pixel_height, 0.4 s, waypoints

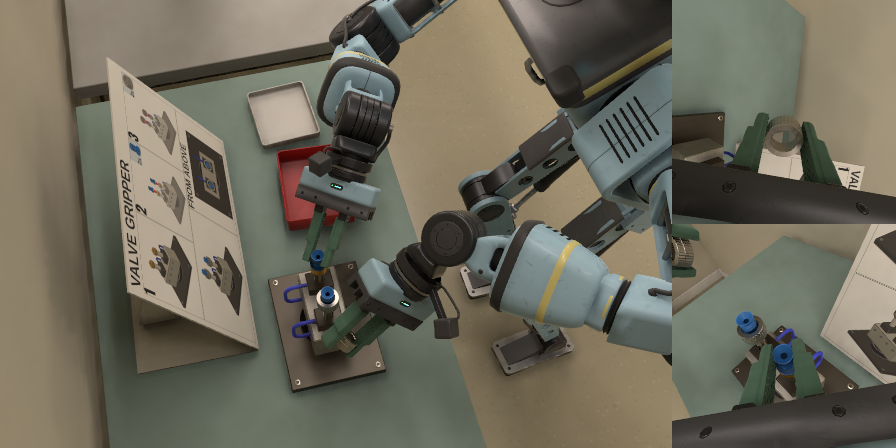R -39 1111 627, -31 58 -75, -92 0 39, 18. L -5 1062 470, -68 61 -40, -66 -75 -4, 32. Base. Camera 1284, -1 85 52, 100 1 0

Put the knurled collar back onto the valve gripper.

R317255173500500500521 L341341222500500500468 B500500500
